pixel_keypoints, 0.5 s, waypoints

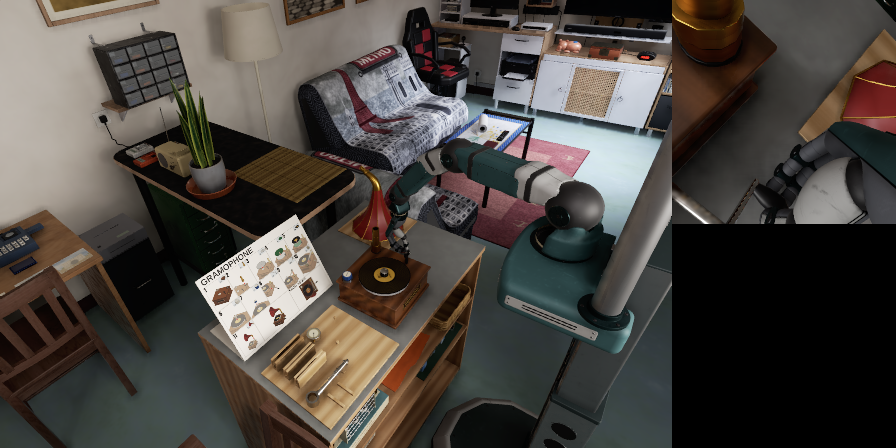R 265 96 1594, 52 84 16, -57 21 79, 11, tips 15 34 124, 24 61 125, 6 59 125. Base. Camera 1107, -7 -79 -60

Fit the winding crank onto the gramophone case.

R550500498567539499564540494t500509498i499495499m500495498 B500500500
